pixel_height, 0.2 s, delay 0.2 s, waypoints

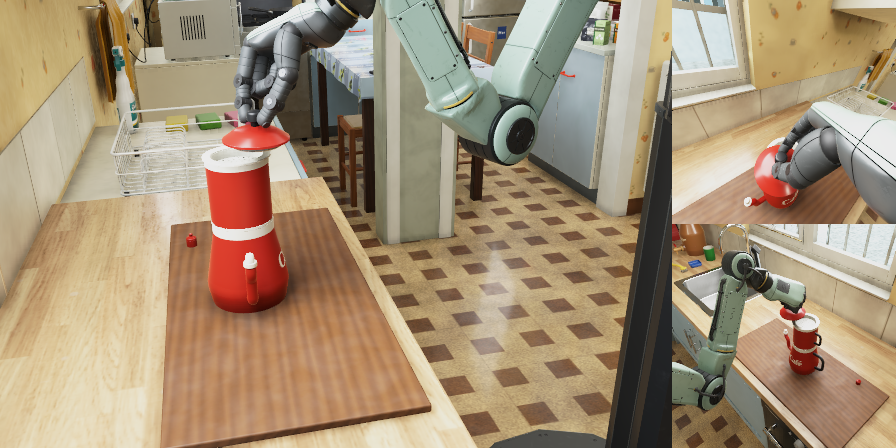R -118 223 911, -32 87 -37, -75 1 66, 7, tips 19 38 148, 21 73 150, 8 54 75, -14 51 67. Camera 538, -1 40 92, 100 4 0

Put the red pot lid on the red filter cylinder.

R242111307501497501493t502510498i502491497m500500500r500500500
